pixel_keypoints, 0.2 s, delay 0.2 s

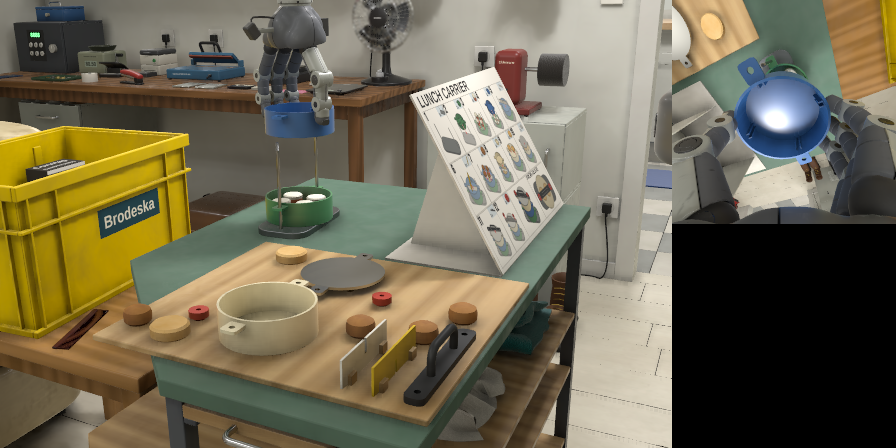R -66 -207 1330, 2 95 31, -58 -24 78, 116, tips 0 -72 176, 30 61 178, 0 67 178, -30 60 178. Base. Camera 415, -2 -95 -30

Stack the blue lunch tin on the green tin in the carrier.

R458255510479363515442349506t500526501i500487500m500482500r500488500 B500500500
